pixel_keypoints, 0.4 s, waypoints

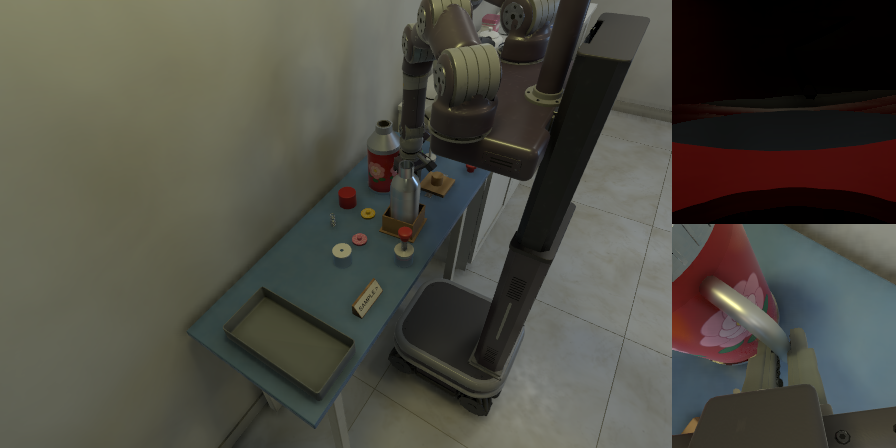R 225 -270 1493, -64 62 46, -17 -69 70, 11. L 244 -128 1388, 8 70 71, 89 -37 27, 46. Base. Camera 982, -8 -70 -71

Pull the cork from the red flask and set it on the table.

R585352499561390503559385497 L573411516577448514564456516
